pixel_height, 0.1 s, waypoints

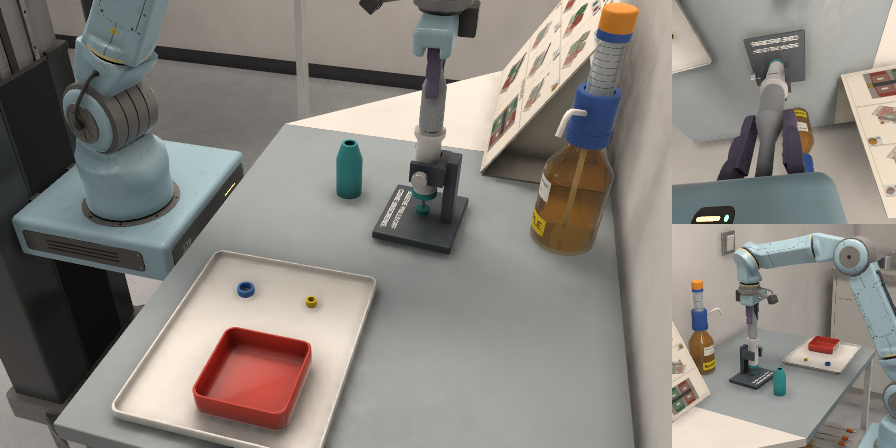R 127 328 762, 1 100 0, 26 0 96, 29. Camera 544, 0 59 81, 100 0 0

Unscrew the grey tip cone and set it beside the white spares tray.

R429077216499425501471
